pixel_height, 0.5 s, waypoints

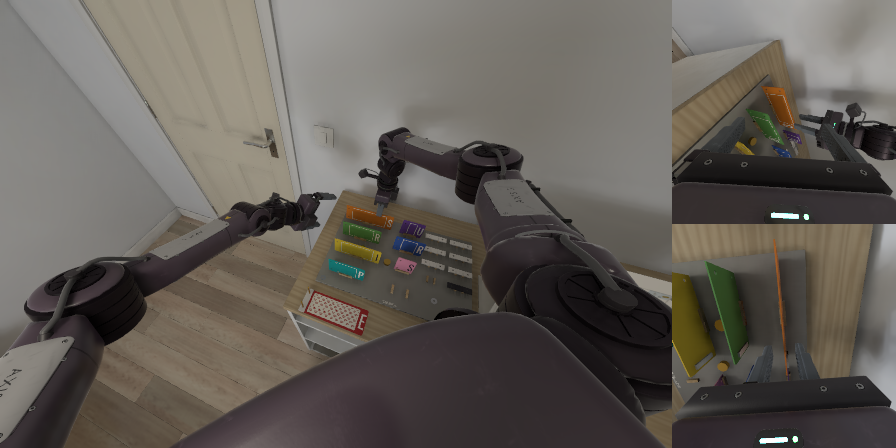R 171 640 574, 0 100 0, 34 0 94, 32. L -40 569 503, 62 55 56, 48 -83 29, 110. Base. Head -26 52. Camera 754, 0 79 62, 100 0 0

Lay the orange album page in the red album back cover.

R379213088500500500500 L323210184500501500500 B500499500
